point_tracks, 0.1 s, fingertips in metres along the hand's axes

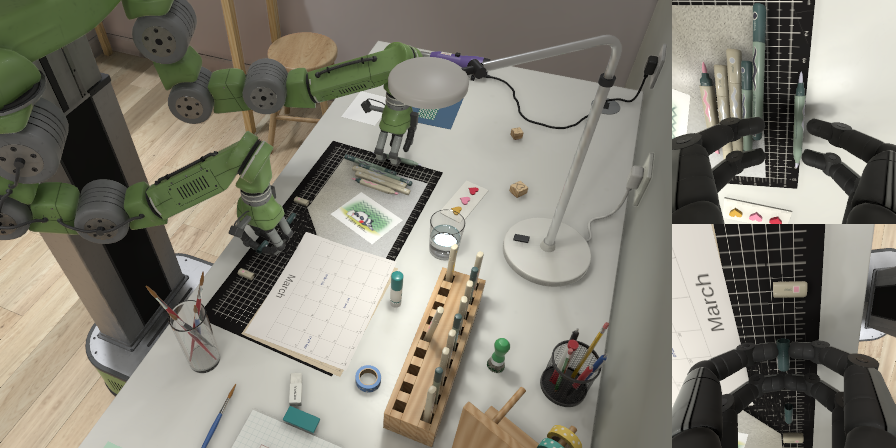R -151 47 1251, 4 68 73, -88 -32 34, 7, tips 18 -11 130, 18 11 130, -18 6 129, -18 -6 129. L 145 -169 1429, 2 72 70, 45 -63 64, 39, tips 18 29 131, 18 -26 131, -18 -27 131, -18 27 131. Base. Camera 973, -4 -68 -73
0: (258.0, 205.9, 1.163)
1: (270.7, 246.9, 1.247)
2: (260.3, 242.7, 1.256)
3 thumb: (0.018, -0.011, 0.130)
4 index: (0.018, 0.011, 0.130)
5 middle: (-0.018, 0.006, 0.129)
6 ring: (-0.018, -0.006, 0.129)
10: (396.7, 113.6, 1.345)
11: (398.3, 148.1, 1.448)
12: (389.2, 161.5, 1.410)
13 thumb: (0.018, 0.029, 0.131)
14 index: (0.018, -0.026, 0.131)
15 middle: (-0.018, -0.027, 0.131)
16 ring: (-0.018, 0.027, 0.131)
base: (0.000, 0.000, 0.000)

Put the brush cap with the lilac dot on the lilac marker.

0: (258.1, 205.9, 1.163)
1: (269.4, 246.3, 1.248)
2: (261.6, 243.3, 1.255)
3 thumb: (0.018, -0.002, 0.124)
4 index: (0.018, -0.004, 0.121)
5 middle: (-0.018, -0.008, 0.119)
6 ring: (-0.018, 0.008, 0.119)
10: (398.3, 112.3, 1.355)
11: (400.0, 145.8, 1.459)
12: (392.0, 158.1, 1.427)
13 thumb: (0.018, 0.025, 0.131)
14 index: (0.018, -0.022, 0.131)
15 middle: (-0.018, -0.023, 0.131)
16 ring: (-0.018, 0.023, 0.131)
